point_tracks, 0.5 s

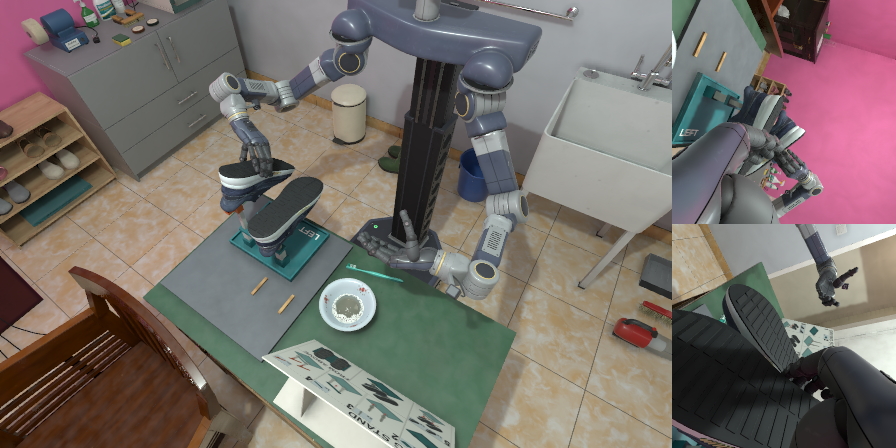R -239 -165 1085, -13 92 38, 85 30 -44, 86, tips 15 -3 124, 21 100 126, 5 97 125, -12 97 122, -27 94 108. L 106 8 828, -56 -83 -5, 74 -47 -49, 96, tips 15 11 123, 21 -105 124, 4 -106 125, -13 -106 122, -28 -103 103. Base. Camera 1039, -5 -60 -80
0: (256.3, 125.9, 1.040)
1: (241.0, 163.0, 1.108)
2: (268.0, 171.6, 1.062)
3: (0.015, -0.003, 0.124)
4: (0.021, 0.100, 0.126)
5: (0.005, 0.097, 0.125)
6: (-0.012, 0.097, 0.122)
7: (-0.027, 0.094, 0.108)
10: (411.0, 270.3, 0.834)
11: (403.2, 214.3, 0.800)
12: (362.0, 238.1, 0.856)
13: (0.015, 0.011, 0.123)
14: (0.021, -0.105, 0.124)
15: (0.004, -0.106, 0.125)
16: (-0.013, -0.106, 0.122)
17: (-0.028, -0.103, 0.103)
base: (0.000, 0.000, 0.000)

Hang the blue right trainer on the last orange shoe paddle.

0: (244.5, 132.3, 1.011)
1: (236.4, 169.0, 1.092)
2: (259.1, 177.0, 1.051)
3: (0.015, 0.036, 0.122)
4: (0.020, 0.081, 0.129)
5: (0.004, 0.084, 0.125)
6: (-0.012, 0.091, 0.123)
7: (-0.027, 0.095, 0.108)
10: (411.2, 270.1, 0.834)
11: (403.4, 214.1, 0.800)
12: (362.1, 237.9, 0.856)
17: (-0.028, -0.104, 0.103)
